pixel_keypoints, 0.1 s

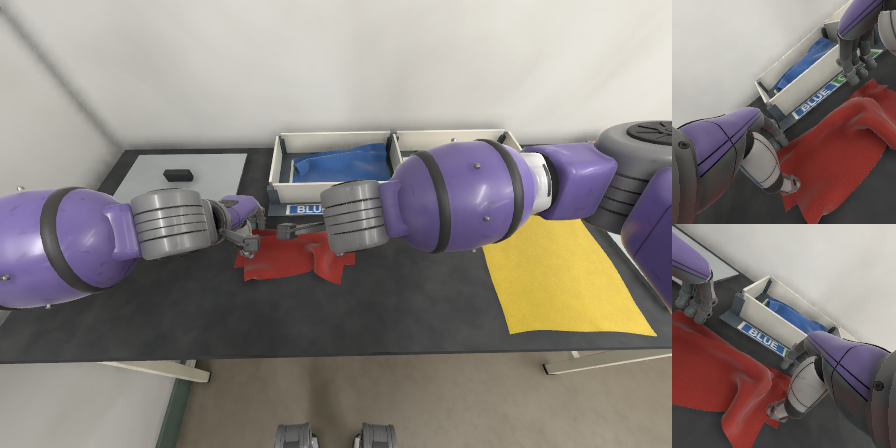R 8 20 504, 0 58 81, 2 -81 58, 57, tips 15 11 125, 21 82 125, 4 83 125, -13 83 121. L -162 28 510, 0 58 82, -7 81 -58, 50, tips 15 -14 125, 21 -79 125, 4 -80 125, -13 -80 121. Base. Head 0 54. Camera 470, 0 -58 -81

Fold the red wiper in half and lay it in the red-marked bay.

R504460515503547510504495515t500500500i500500500m500500500r500501500 L401466518415544518423503511t500500500i500500500m500500500r500500500 B500500500
